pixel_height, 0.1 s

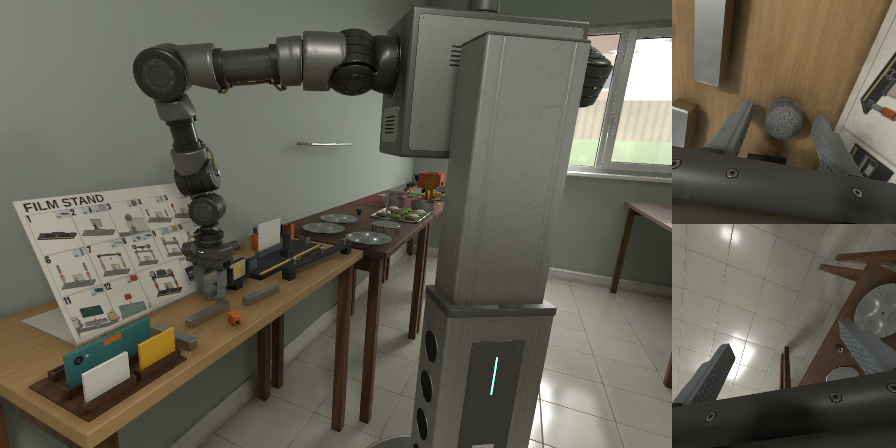R 474 48 1370, 0 100 0, -99 0 -13, 110. L -300 395 882, 0 100 0, -90 0 44, 62. Camera 417, 1 23 97, 100 -4 0

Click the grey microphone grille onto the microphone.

R466154369 L209289022500500500460
